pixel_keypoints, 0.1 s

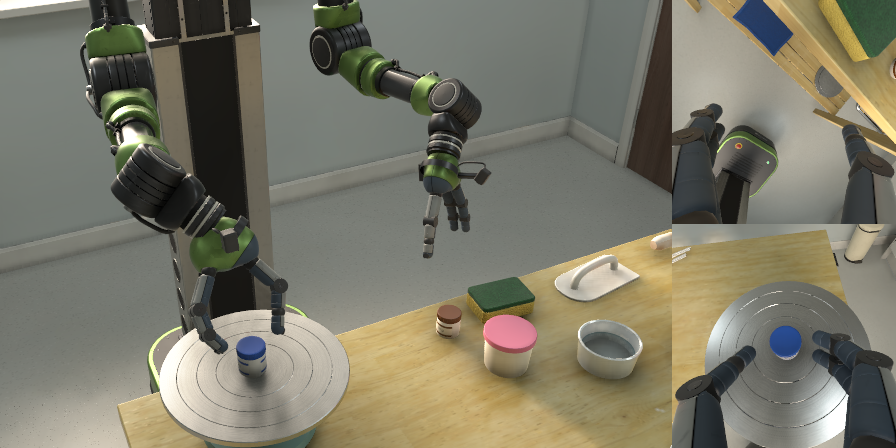R -115 140 1009, 28 95 -10, -90 23 -36, 62, tips 0 -40 146, 12 39 147, -12 39 147. L 195 22 1389, 8 95 30, -50 30 -81, 126, tips 0 75 145, 12 -74 147, -12 -74 147. Camera 809, -1 -84 -54

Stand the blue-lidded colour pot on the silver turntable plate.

R376471503434587505367616501t500496500i500504500m500504500 L604420500591536500622499500
